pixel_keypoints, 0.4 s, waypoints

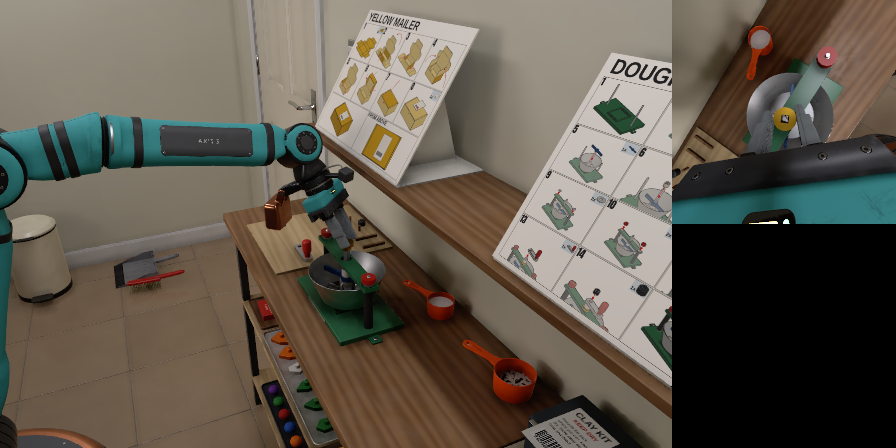R 24 31 1163, 46 86 22, -38 42 -82, 31. Base. Camera 722, -2 -89 -45

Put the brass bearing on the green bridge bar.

R484456504511524494508530515 B500500500
